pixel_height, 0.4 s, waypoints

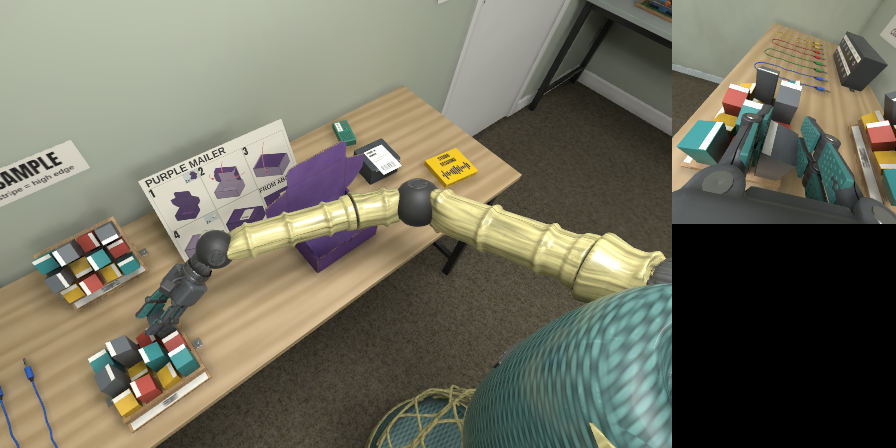R -390 910 334, -65 56 -51, -62 0 79, 39. Base. Camera 1053, 3 83 56, 100 -4 0

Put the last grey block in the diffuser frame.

R155321127500500500491 B500500500
